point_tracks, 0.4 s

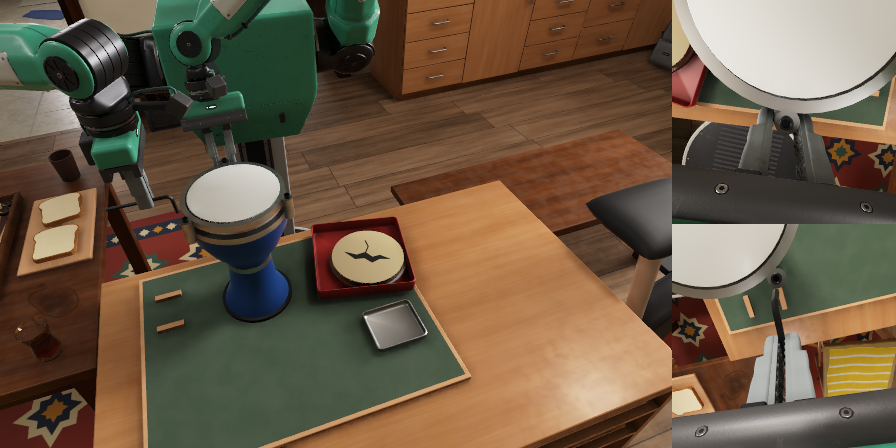R -280 -38 670, 4 73 68, 26 65 -71, 4. L -203 -110 843, 14 91 39, -95 23 -19, 18. Base. Camera 753, -4 -74 -68
0: (112.9, 125.2, 0.588)
1: (143.8, 192.2, 0.678)
2: (143.1, 202.2, 0.661)
10: (208.1, 96.6, 0.795)
11: (214.1, 165.1, 0.839)
12: (234.5, 160.9, 0.846)
base: (0.000, 0.000, 0.000)

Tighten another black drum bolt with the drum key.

0: (117.6, 129.8, 0.591)
1: (147.1, 197.1, 0.679)
2: (147.5, 205.3, 0.665)
10: (208.6, 97.1, 0.796)
11: (219.3, 164.6, 0.842)
12: (230.2, 162.3, 0.846)
